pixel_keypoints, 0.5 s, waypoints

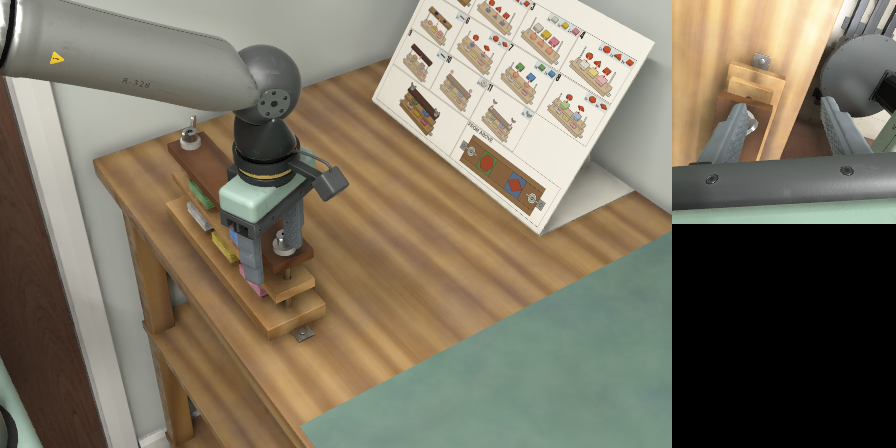R -70 34 1015, 1 76 65, -56 54 -62, 62. Camera 1662, 0 -76 -65

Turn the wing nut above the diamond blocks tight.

R417416502447515499401570504
